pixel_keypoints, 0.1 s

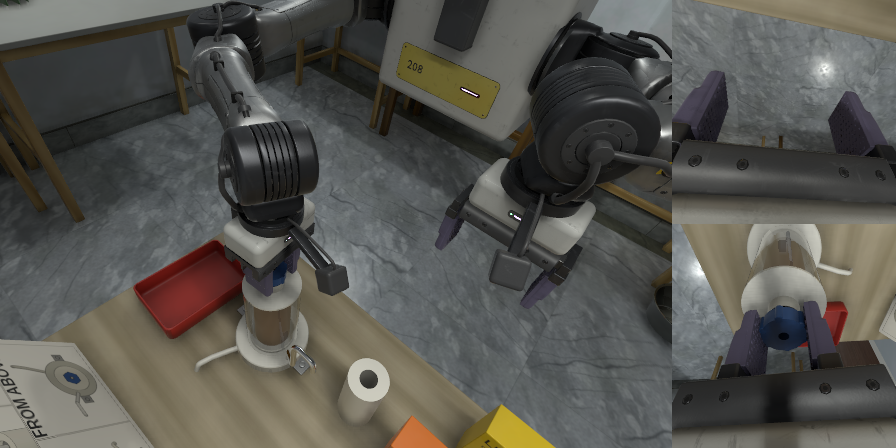R -82 59 476, -12 68 73, -59 54 -60, 35. L 169 40 408, -12 68 73, -74 -55 39, 94. Camera 581, 12 -68 -72

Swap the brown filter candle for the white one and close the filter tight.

R435467500447551494423585506 L710427500
